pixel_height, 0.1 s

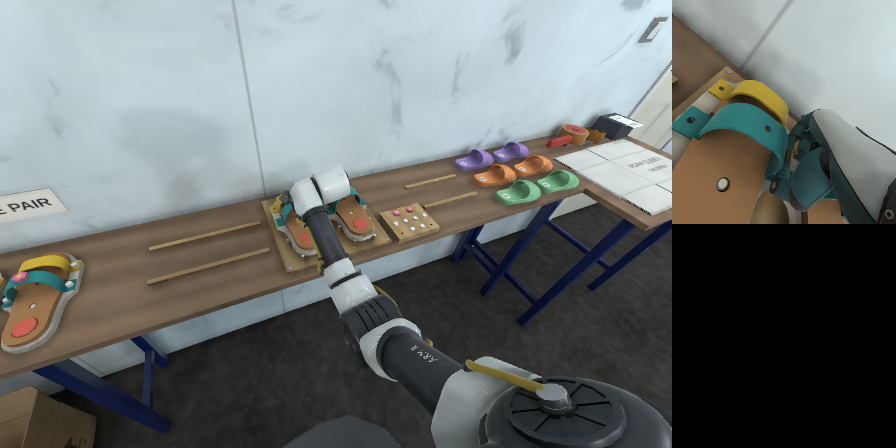R -32 553 623, 5 99 15, -34 -13 93, 8, tips 17 31 103, 18 65 108, 7 43 74, -10 40 66, -21 39 59. Base. Head -30 40. Camera 584, 3 70 71, 100 -5 0

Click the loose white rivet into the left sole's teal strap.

R316211019499500499506t501494508i500499500m500500500r500501499l500500500 B500500500 E501500
